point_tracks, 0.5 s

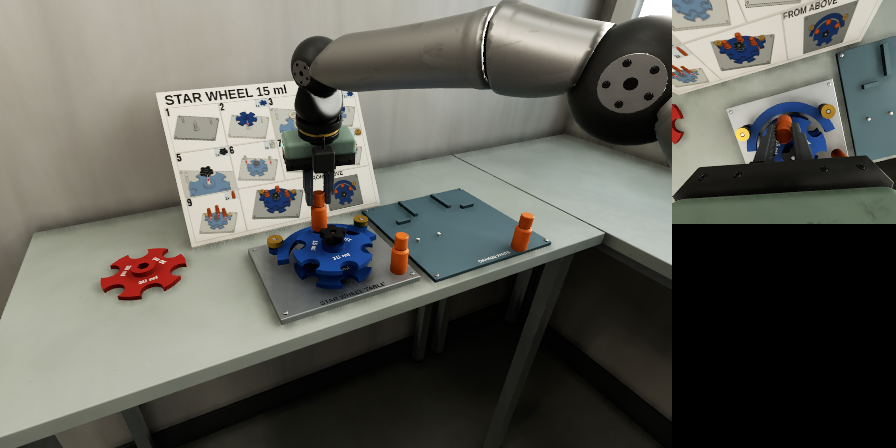R -31 -48 682, -3 76 65, 97 -13 20, 21. Base. Camera 422, 0 -86 -51
0: (317.7, 133.6, 0.604)
1: (305.9, 197.1, 0.678)
2: (328.7, 194.4, 0.686)
base: (0.000, 0.000, 0.000)

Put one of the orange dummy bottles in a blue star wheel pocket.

0: (318.0, 151.7, 0.619)
1: (312.1, 211.2, 0.695)
2: (323.2, 209.8, 0.699)
